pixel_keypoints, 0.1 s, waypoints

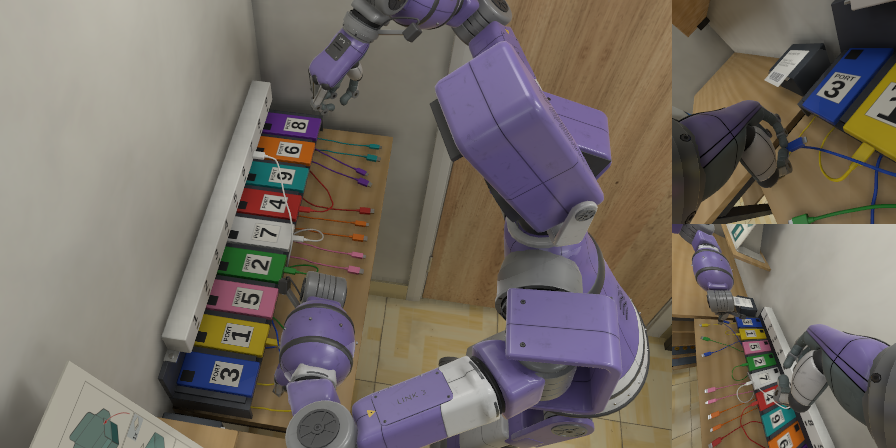R 1 -208 1146, 0 58 82, -81 48 -33, 4, tips 18 33 107, 18 61 108, 6 44 74, -10 40 66. L -73 297 1202, 6 55 84, 47 -75 46, 0, tips 17 -38 107, 22 -52 108, 7 -45 63, -10 -43 56. Base. Camera 2078, 0 -58 -82

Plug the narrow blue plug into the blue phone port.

R499247500506321501493330500t500499500i500500500m500499500r500500500 L450704503460732503456745503t502493496i498505497m500500500r500500500 B500500500
